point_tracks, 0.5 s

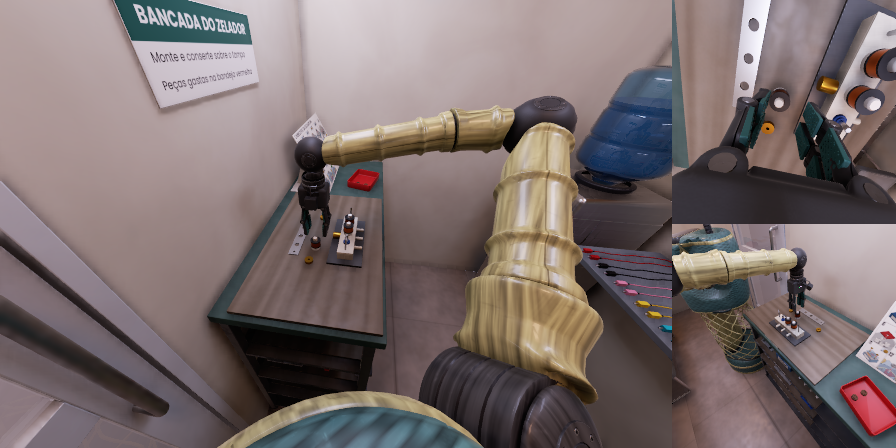R -61 8 705, 0 79 61, 99 9 -13, 46. Head -34 38. Camera 544, 0 -79 -62
0: (313.3, 192.3, 0.632)
1: (305.5, 224.7, 0.709)
2: (325.9, 226.6, 0.701)
head: (-0.595, 0.662)

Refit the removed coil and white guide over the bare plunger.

0: (310.8, 195.0, 0.638)
1: (303.1, 226.7, 0.715)
2: (323.3, 228.8, 0.707)
head: (-0.594, 0.662)
